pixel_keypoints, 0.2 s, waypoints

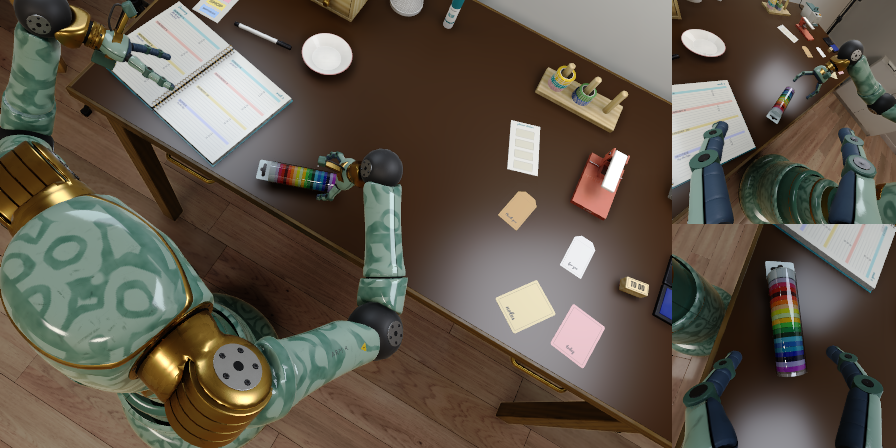R -20 -89 915, -54 -2 84, 23 -97 12, 67, tips 0 -40 97, 0 39 97. L -264 -240 756, 76 27 59, 28 68 -67, 83, tips 0 50 96, 0 -49 97. Camera 911, 11 -35 -93

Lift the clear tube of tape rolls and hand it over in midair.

R519415520480460518489391519t500499500i500500500 L250211500333293500330247500
